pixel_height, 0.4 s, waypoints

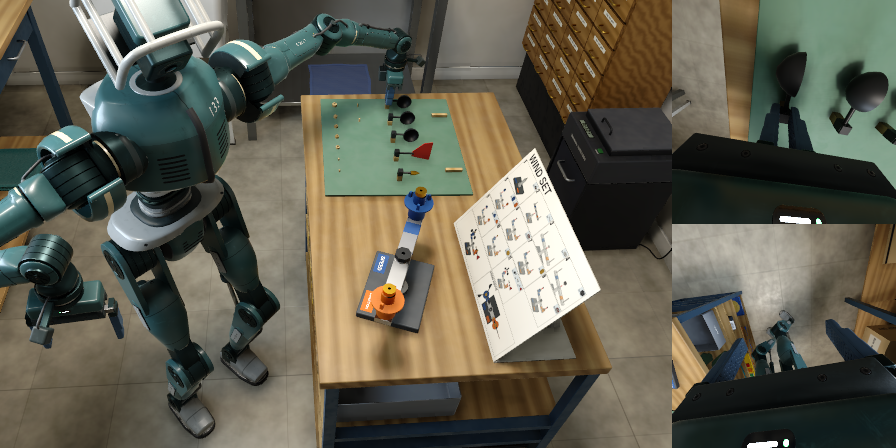R -406 917 561, 0 100 -1, -98 -1 -19, 110. L 213 1140 1592, -4 100 0, 5 0 -100, 13. Base. Camera 1182, 3 74 67, 100 -4 0

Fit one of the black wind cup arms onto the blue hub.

R083334265 L389092068500500500487 B500500500
